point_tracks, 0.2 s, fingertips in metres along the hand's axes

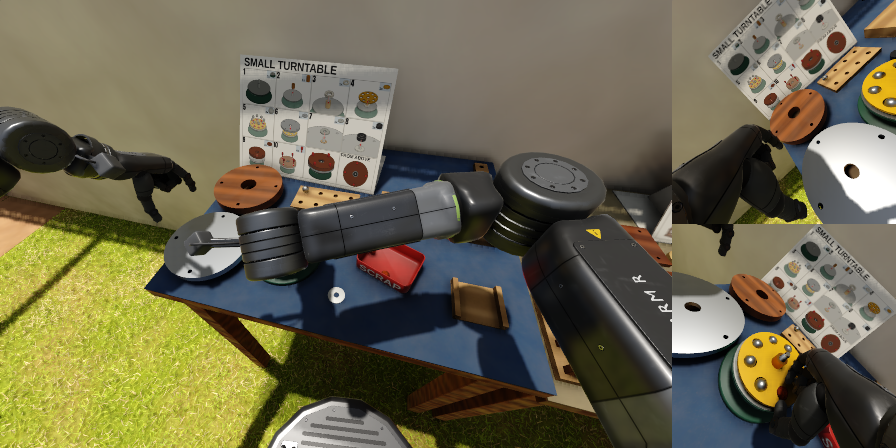R -82 61 492, 2 62 78, 0 -78 62, 14, tips 17 26 107, 17 67 108, 7 44 74, -10 40 66, -21 40 59. L -345 -50 529, 2 66 75, -39 70 -60, 56, tips 15 2 125, 15 -95 125, 7 -43 75, -10 -41 66, -21 -39 60. Base. Head 6 40. Camera 466, -1 -65 -76
0: (282.8, 214.5, 0.399)
1: (292.8, 261.2, 0.482)
2: (294.6, 246.4, 0.503)
3 thumb: (0.017, 0.026, 0.107)
4 index: (0.017, 0.067, 0.108)
5 middle: (0.007, 0.044, 0.074)
6 ring: (-0.010, 0.040, 0.066)
7 little: (-0.021, 0.040, 0.059)
10: (139.5, 150.3, 0.438)
11: (159.4, 211.5, 0.506)
12: (187.2, 188.6, 0.552)
13 thumb: (0.015, 0.002, 0.125)
14 index: (0.015, -0.095, 0.125)
15 middle: (0.007, -0.043, 0.075)
16 ring: (-0.010, -0.041, 0.066)
17 little: (-0.021, -0.039, 0.060)
base: (0.000, 0.000, 0.000)
head: (0.099, 0.702)

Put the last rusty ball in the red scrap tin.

0: (283.1, 216.0, 0.401)
1: (293.0, 262.1, 0.484)
2: (294.7, 247.4, 0.506)
4 index: (0.017, 0.067, 0.107)
10: (139.7, 150.3, 0.438)
11: (159.5, 211.4, 0.506)
12: (187.3, 188.5, 0.552)
14 index: (0.015, -0.096, 0.126)
